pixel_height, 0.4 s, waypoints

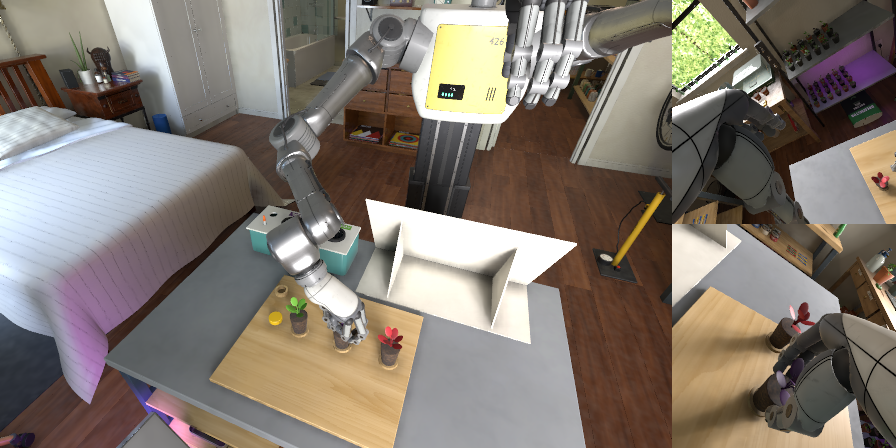R 18 616 450, 0 100 0, 85 0 -53, 36, tips 14 22 134, 26 75 136, 7 76 136, -11 43 71. L 217 108 444, 0 100 0, 21 0 98, 104, tips 9 10 133, 25 -112 135, 6 -113 135, -11 -113 131. Base. Camera 681, 0 60 80, 100 0 0

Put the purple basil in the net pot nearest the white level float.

R342328066500500500483t501514498i499493499m500493498r500500497 L511078574500500500500 B500500500
